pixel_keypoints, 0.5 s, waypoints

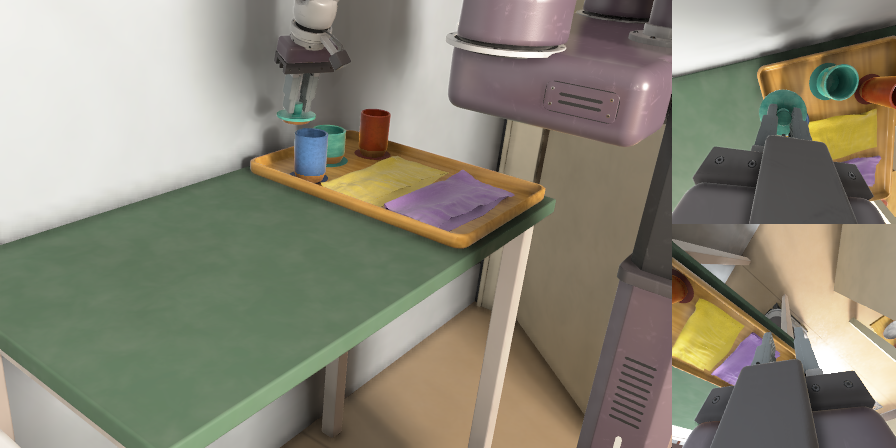R 341 -271 1392, -6 91 42, 97 -5 25, 30. L -70 -218 1275, -20 76 61, 88 -14 46, 21. Base. Camera 480, 6 -91 -41

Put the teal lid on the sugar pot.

R681201500 L502234574499317569484318576 B500500500
